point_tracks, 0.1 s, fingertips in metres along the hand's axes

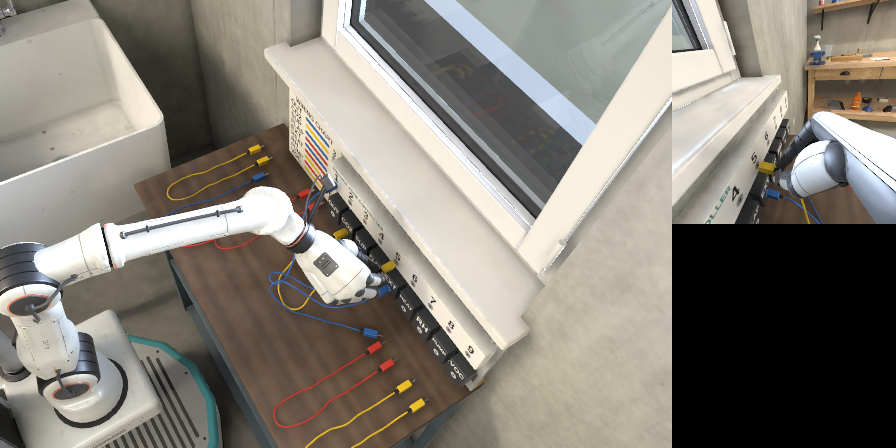R 83 102 1217, 50 17 85, 52 73 -44, 0, tips 21 55 177, 23 78 179, 9 62 102, -14 57 91, -30 56 82. Base. Camera 1248, 7 -55 -83
0: (347.2, 265.8, 1.115)
1: (372.0, 268.1, 1.222)
2: (377.2, 275.4, 1.213)
3 thumb: (0.021, 0.055, 0.177)
4 index: (0.023, 0.078, 0.179)
5 middle: (0.009, 0.062, 0.102)
6 ring: (-0.014, 0.057, 0.091)
7 little: (-0.030, 0.056, 0.082)
base: (0.000, 0.000, 0.000)

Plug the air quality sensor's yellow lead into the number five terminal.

0: (348.6, 264.3, 1.115)
1: (373.1, 266.6, 1.222)
2: (378.3, 274.0, 1.213)
3 thumb: (0.022, 0.067, 0.173)
4 index: (0.025, 0.066, 0.175)
5 middle: (0.009, 0.062, 0.097)
6 ring: (-0.014, 0.057, 0.087)
7 little: (-0.029, 0.057, 0.078)
